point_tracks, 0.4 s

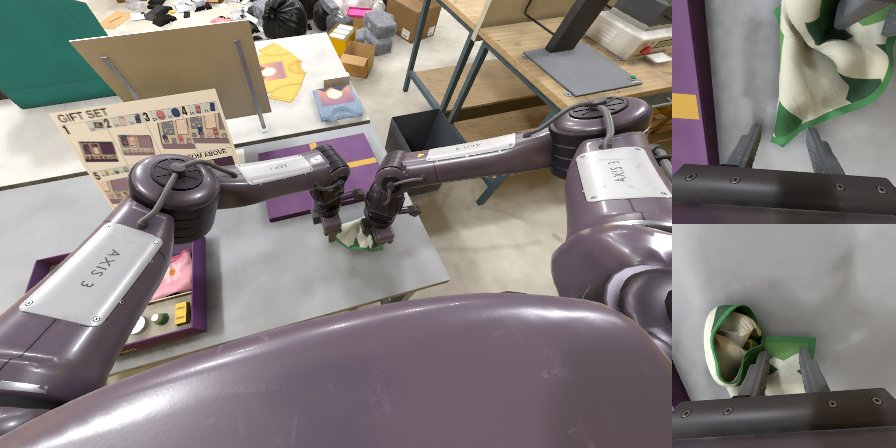R 111 42 756, -1 46 89, 23 86 -45, 34. L -21 18 773, 0 50 87, 26 84 -48, 53. Base. Head -14 60. Camera 693, 0 -50 -87
0: (378.9, 217.8, 0.649)
1: (369.6, 229.1, 0.768)
2: (375.0, 245.3, 0.744)
10: (326.9, 207.3, 0.668)
11: (331.1, 239.3, 0.755)
12: (325.2, 219.0, 0.790)
base: (0.000, 0.000, 0.000)
head: (-0.246, 1.048)

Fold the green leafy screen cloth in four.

0: (379.1, 218.4, 0.651)
1: (370.1, 230.4, 0.768)
2: (375.0, 245.1, 0.746)
10: (327.0, 207.9, 0.670)
11: (330.8, 238.7, 0.758)
12: (325.4, 220.4, 0.790)
